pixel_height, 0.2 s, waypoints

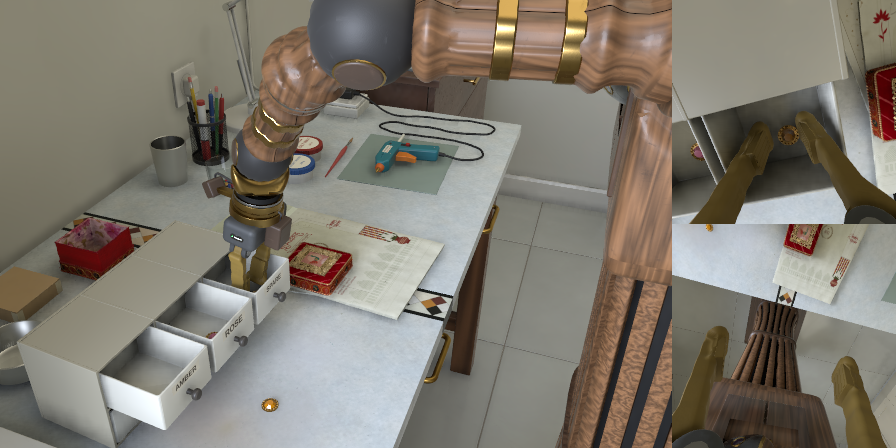R 124 221 806, 0 100 0, 37 0 93, 100. L -123 553 746, -16 98 8, 43 0 90, 25. Camera 647, 0 53 85, 100 0 0

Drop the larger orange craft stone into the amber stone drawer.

R439027426500500500500 L248276102
